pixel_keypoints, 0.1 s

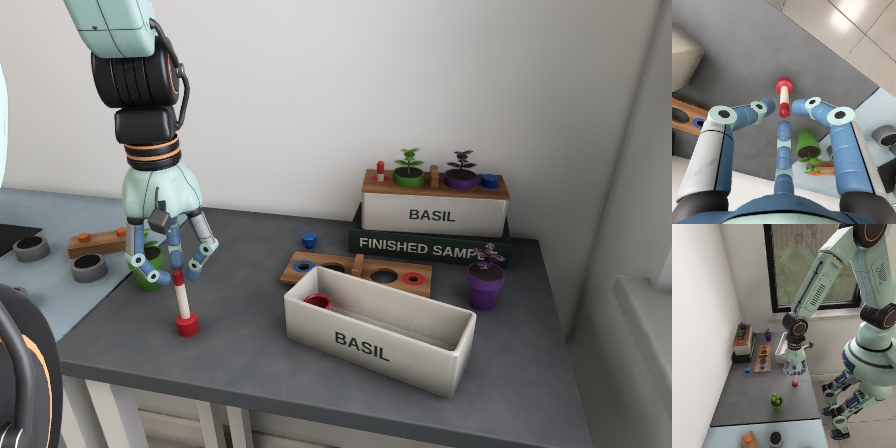R -209 58 641, 1 88 48, -97 -10 20, 23, tips 0 -20 146, 16 10 146, -16 10 146. Base. Camera 1261, -1 -88 -48

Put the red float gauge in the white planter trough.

R326451507355576508331571506t500503499i496498498m504498498
